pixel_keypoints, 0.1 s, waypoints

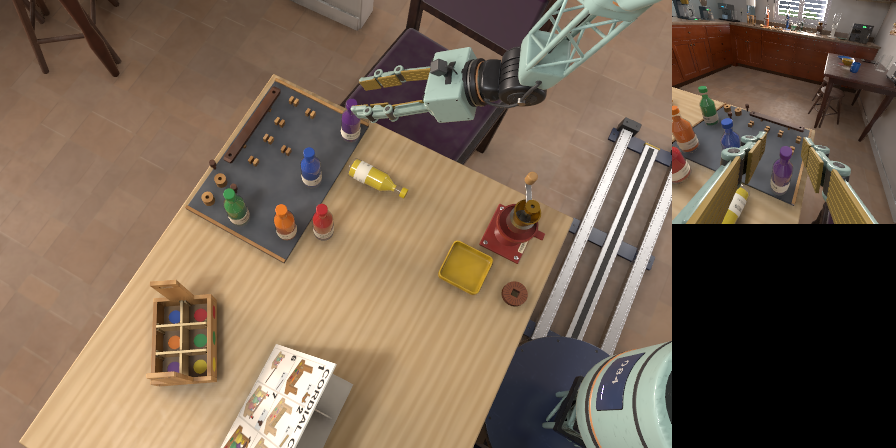R 70 -277 1225, -81 -2 58, 26 -91 32, 61. Base. Camera 1276, 0 -33 -94

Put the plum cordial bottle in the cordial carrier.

R581299505528331505537285504 B500500500
